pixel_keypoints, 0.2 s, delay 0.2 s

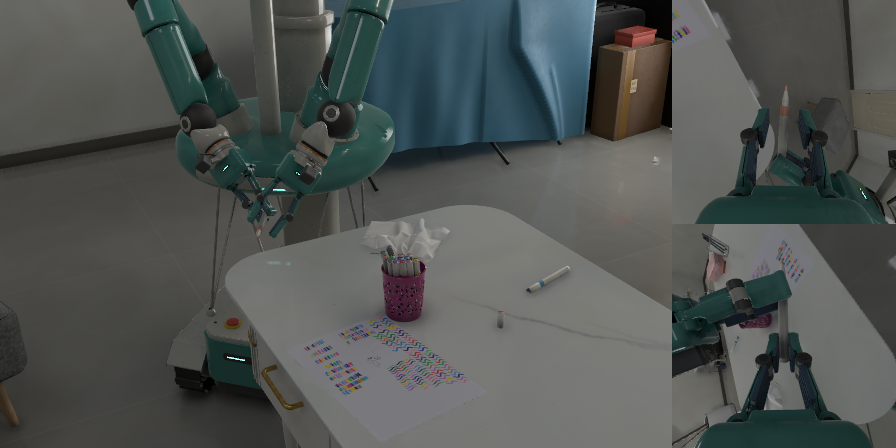R -138 -22 1572, 58 78 -23, -71 62 32, 10. L -132 -3 1513, -57 82 5, -81 -55 -21, 38. Camera 832, -4 -90 -43

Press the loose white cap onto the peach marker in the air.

R394410500431477501425486499 L477395498428463498454489498
